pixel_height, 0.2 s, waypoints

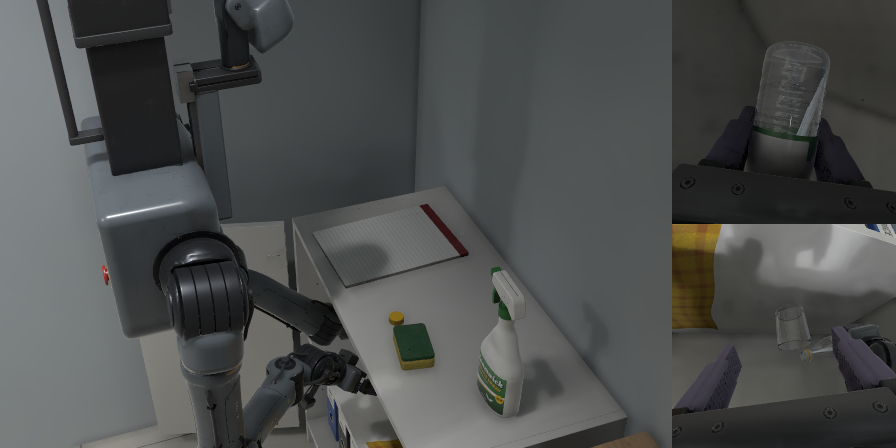R 24 1391 1340, 50 71 50, -71 0 70, 94. L 104 1464 1639, 57 46 68, 28 -89 37, 58. Base. Camera 1547, -1 59 81, 100 3 0

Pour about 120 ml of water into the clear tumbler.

R362376156 L391309088502500500495 B500500500
